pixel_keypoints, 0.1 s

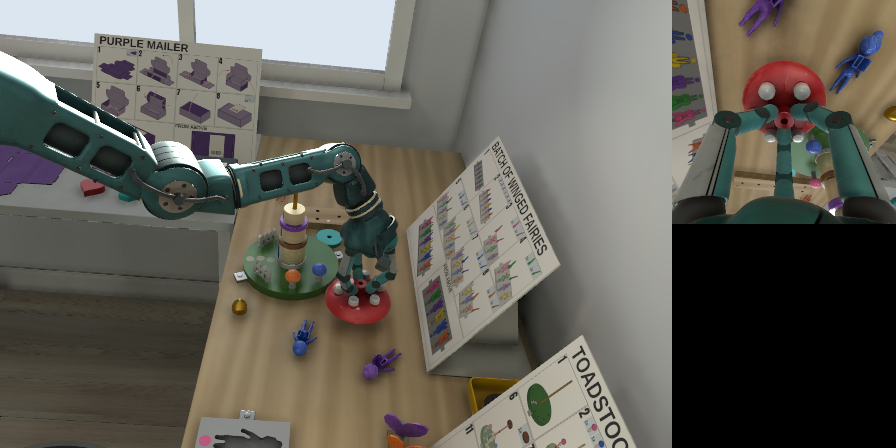R 46 108 1064, -9 81 58, -94 -26 21, 19, tips 0 -17 152, 15 9 152, -17 10 152. Base. Camera 785, 10 -81 -58

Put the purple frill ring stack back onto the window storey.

R529467480527553483515547480t500525485i470483477m532481477 B500500500
